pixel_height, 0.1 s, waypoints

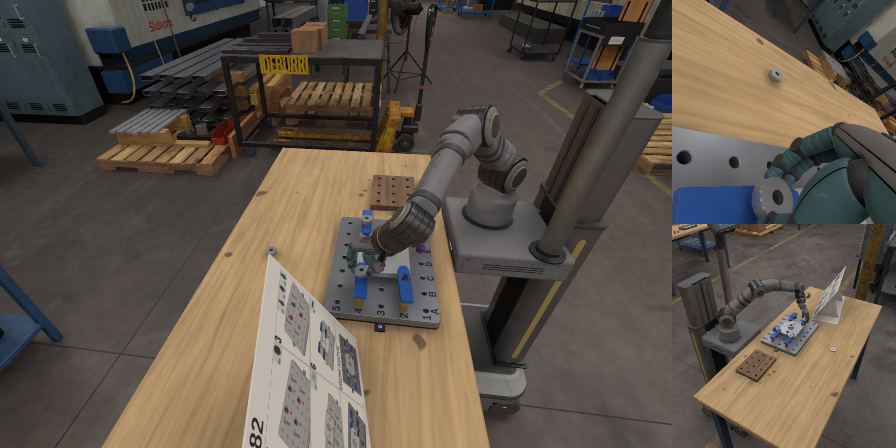R 53 551 535, 0 100 0, -66 0 75, 22, tips 9 20 104, 22 54 105, 9 56 105. Base. Camera 633, -1 61 79, 100 1 0

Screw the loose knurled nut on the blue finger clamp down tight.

R360270082500540500484t511538481i495482492m496480491 B500499500
